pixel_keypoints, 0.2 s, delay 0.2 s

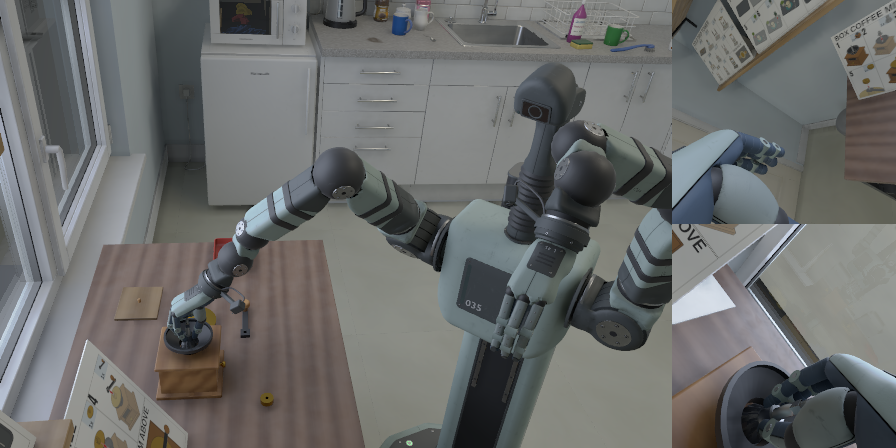R -305 228 1275, -9 84 53, -97 4 -23, 8, tips 12 28 104, 20 48 106, 5 50 105, -8 36 47. L 228 128 787, -6 84 54, 57 -42 71, 81, tips 13 10 103, 18 -89 104, 3 -89 105, -11 -90 102. Base. Camera 1023, 7 -84 -54

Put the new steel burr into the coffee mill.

R351596501358663500348664501t502509498i499494498m500496499r500500500 L699534500690618500661681500 B500500500
